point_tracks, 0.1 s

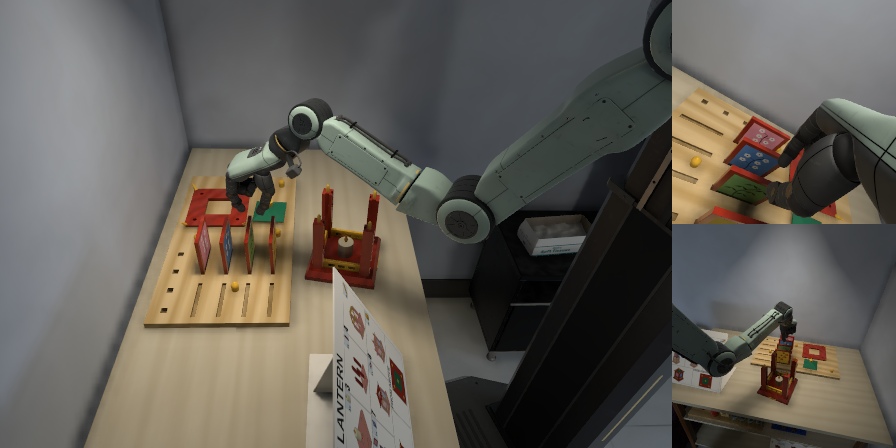R -190 -38 1044, -8 74 67, -99 -15 5, 11, tips 20 35 149, 20 78 150, 8 52 89, -13 49 79. Base. Camera 846, 3 -75 -66
0: (247.2, 161.6, 0.964)
1: (256.5, 207.0, 1.044)
2: (243.0, 204.9, 1.045)
3: (0.020, 0.035, 0.149)
4: (0.020, 0.078, 0.150)
5: (0.008, 0.052, 0.089)
6: (-0.013, 0.049, 0.079)
base: (0.000, 0.000, 0.000)

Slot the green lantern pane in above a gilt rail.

0: (246.2, 172.2, 0.980)
1: (254.8, 216.1, 1.060)
2: (241.5, 214.4, 1.060)
3: (0.019, 0.035, 0.149)
5: (0.008, 0.053, 0.089)
6: (-0.013, 0.048, 0.079)
